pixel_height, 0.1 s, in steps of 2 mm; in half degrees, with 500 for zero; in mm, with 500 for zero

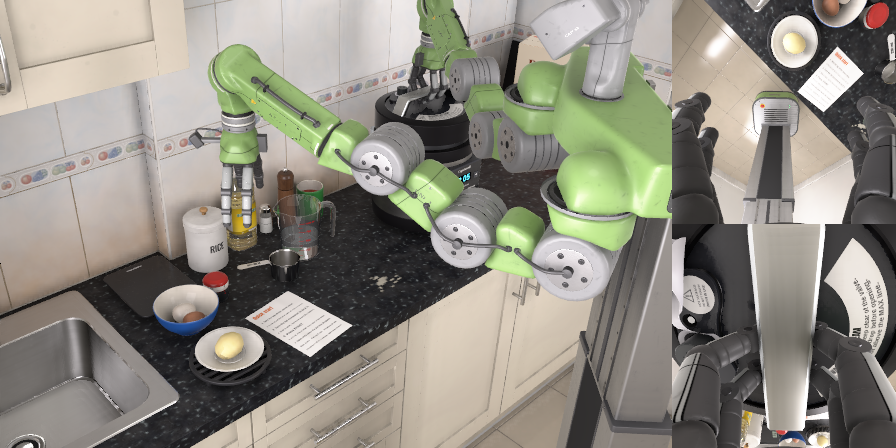R 252 754 1931, -2 100 2, 67 3 -75, 5, tips 19 -14 144, 18 8 143, -18 7 143, -18 -6 143. L -168 685 1228, 0 100 0, 6 0 100, 126, tips 18 74 147, 18 -74 147, -18 -74 147, -18 74 147. Camera 2022, 0 51 86, 100 -1 0

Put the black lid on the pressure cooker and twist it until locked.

R425099631500500500495t500516493i500483491m500483492r500515493 L243200668500500500500
